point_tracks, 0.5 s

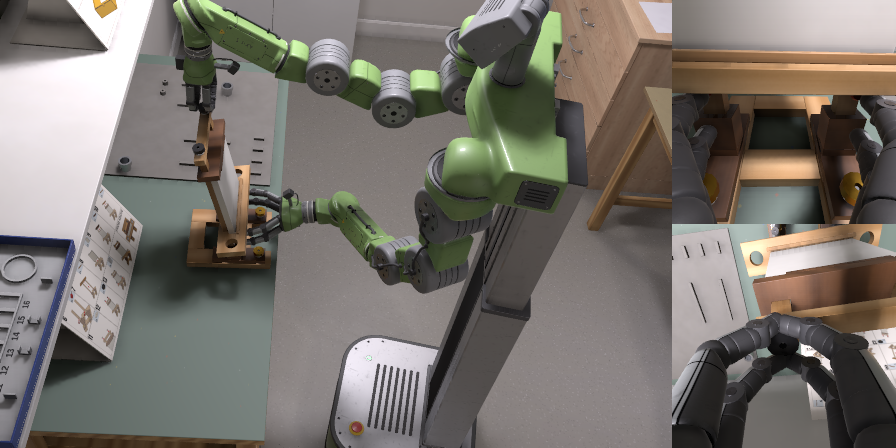R -313 -279 1738, -7 65 76, -9 75 -65, 0, tips 19 -6 147, 18 1 144, -18 5 146, -18 -2 146. L -234 -18 1946, -99 8 8, -1 -76 65, 125, tips 19 71 146, 18 -70 147, -18 -70 147, -18 70 147. Base. Camera 1579, 10 -65 -76
0: (198.6, 63.3, 1.648)
1: (203.1, 101.9, 1.745)
2: (201.3, 107.4, 1.732)
3: (0.019, -0.006, 0.147)
4: (0.018, 0.001, 0.144)
5: (-0.018, 0.005, 0.146)
6: (-0.018, -0.002, 0.146)
10: (291.3, 212.4, 1.936)
11: (248.2, 195.8, 1.993)
12: (244.4, 237.2, 1.899)
13: (0.019, 0.071, 0.146)
14: (0.018, -0.070, 0.147)
15: (-0.018, -0.070, 0.147)
16: (-0.018, 0.070, 0.147)
base: (0.000, 0.000, 0.000)

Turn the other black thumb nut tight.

0: (198.8, 62.9, 1.649)
1: (206.0, 103.7, 1.742)
2: (197.7, 105.2, 1.736)
3: (0.018, 0.004, 0.142)
4: (0.018, -0.008, 0.140)
5: (-0.018, -0.007, 0.140)
6: (-0.018, 0.008, 0.140)
10: (291.2, 212.4, 1.937)
11: (248.2, 195.7, 1.993)
12: (244.3, 237.1, 1.899)
13: (0.019, 0.070, 0.146)
15: (-0.018, -0.071, 0.147)
16: (-0.018, 0.071, 0.147)
